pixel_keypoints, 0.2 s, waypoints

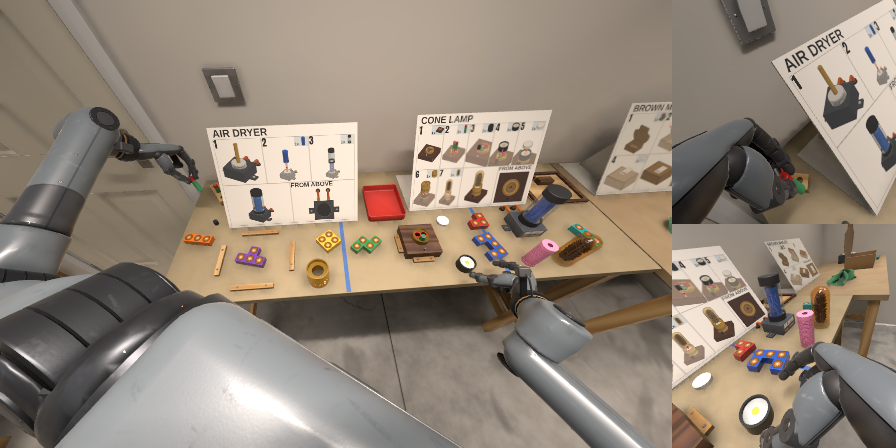R 393 124 582, -30 -7 95, 94 -20 28, 41, tips 17 8 124, 27 88 125, 6 43 74, -13 40 66. L -433 -138 663, 28 66 70, -32 75 -58, 4, tips 16 -36 123, 24 -57 125, 6 -57 124, -14 -43 56. Base. Head 28 52. Camera 587, 0 -62 -79

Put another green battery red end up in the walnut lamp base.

R703593501639575499659564502t500499500i500498499m500500500r500500500 L320382457356442451361436444t501487496i499507497m500507497r500500500 B500500500
